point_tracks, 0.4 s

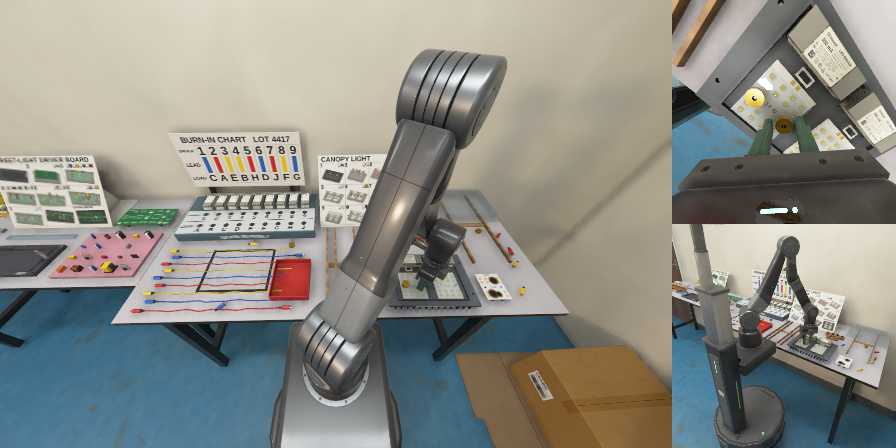R 283 191 729, 0 71 71, 62 -56 56, 31. Base. Head 0 45. Camera 709, 0 -71 -71
0: (433.4, 259.9, 0.644)
1: (418.7, 287.3, 0.714)
2: (425.1, 276.3, 0.743)
base: (0.000, 0.000, 0.000)
head: (-0.001, 0.784)

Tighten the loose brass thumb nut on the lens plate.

0: (433.4, 260.0, 0.644)
1: (425.8, 288.9, 0.711)
2: (418.1, 275.2, 0.746)
